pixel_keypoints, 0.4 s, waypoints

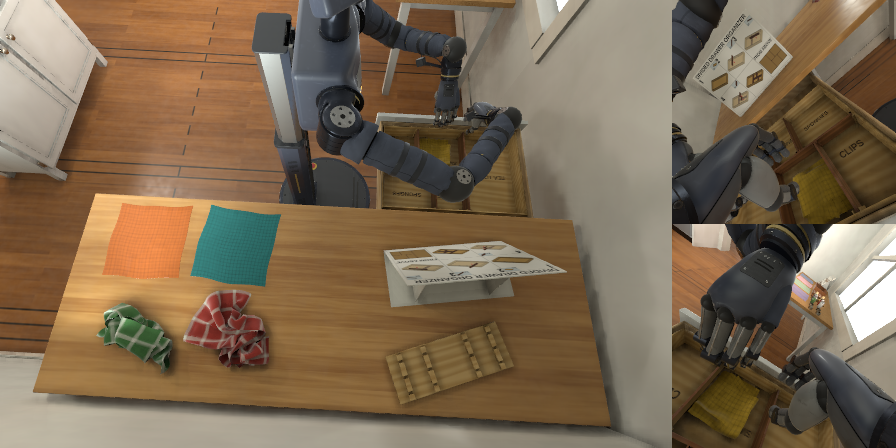R 483 -363 1125, -9 25 96, 6 -97 25, 38, tips 15 21 125, 21 73 126, 4 74 126, -13 74 121, -27 76 109. L 371 -397 1134, 8 30 95, 5 -95 29, 38, tips 15 -21 124, 21 -73 126, 4 -73 125, -13 -74 122, -27 -75 109. Base. Camera 1202, 1 -30 -95

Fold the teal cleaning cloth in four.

R649311478630354479630330482t500500500i500501500m500500500r500500500l500500500 L607292482599315486599338483t500501500i500500500m500500500r500500500l500500500 B500500500
